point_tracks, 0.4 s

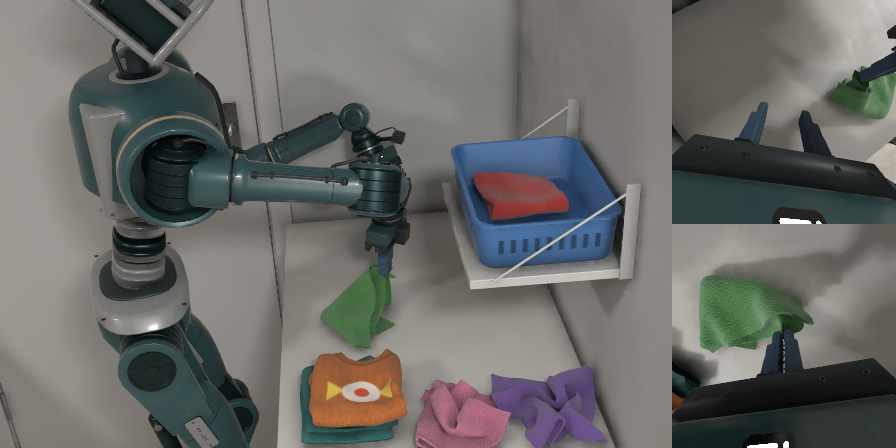R 101 88 1906, 1 82 57, 41 -52 75, 4. L 124 -42 2045, 40 91 9, -70 36 -62, 44. Base. Camera 1845, -8 -88 -48
0: (385.7, 217.8, 1.838)
1: (382.0, 269.5, 1.897)
2: (386.4, 263.0, 1.915)
10: (369.9, 153.5, 2.034)
11: (381.7, 209.0, 2.025)
12: (401.0, 198.7, 2.065)
base: (0.000, 0.000, 0.000)

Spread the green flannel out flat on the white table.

0: (389.8, 224.2, 1.894)
1: (387.9, 276.2, 1.946)
2: (392.2, 270.4, 1.964)
10: (379.1, 160.5, 2.042)
11: (391.6, 215.8, 2.048)
12: (406.2, 203.7, 2.094)
